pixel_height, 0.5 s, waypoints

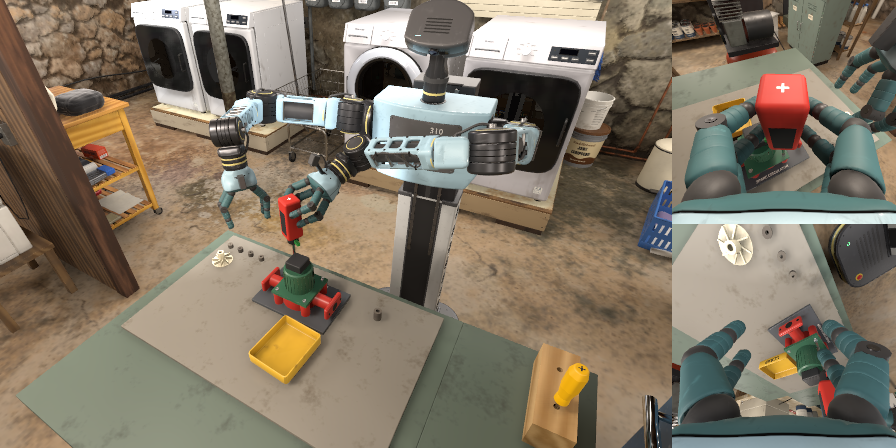R -241 576 804, 10 98 -19, 90 -1 43, 80, tips 19 -48 131, 19 48 131, -19 48 131, -19 -48 131. L -112 521 739, -74 44 -50, -56 0 83, 35, tips 19 24 130, 19 -26 131, -19 -27 131, -19 24 131. Base. Camera 766, -1 60 80, 100 2 0

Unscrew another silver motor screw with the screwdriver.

R247215191500500501501t500500499i500500500m500500500r500500500 L274211266500501500485t500469485i500546472m500546471r500456473 B500500500
